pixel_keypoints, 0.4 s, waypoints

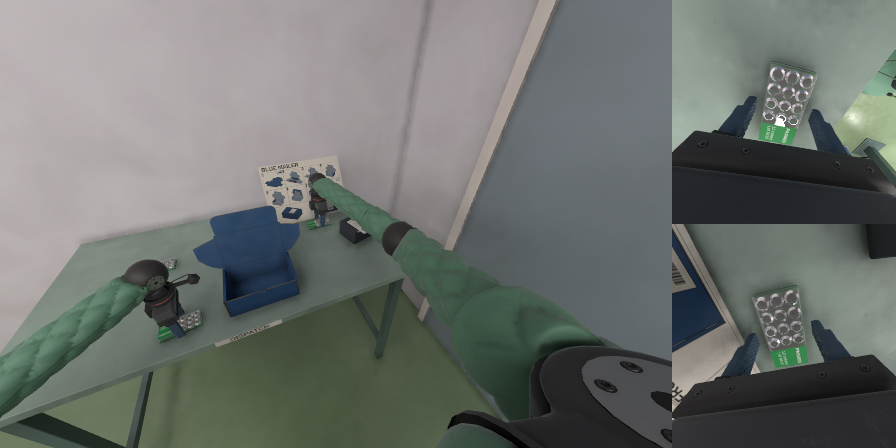R -84 -19 1137, 0 81 58, 41 53 -74, 74. L -481 304 692, 0 81 58, 52 50 -70, 74. Base. Camera 1527, 1 -81 -59

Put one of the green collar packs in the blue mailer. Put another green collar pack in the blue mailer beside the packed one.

R482464504480488503486502504 L328611505346666505345629504 B500500500
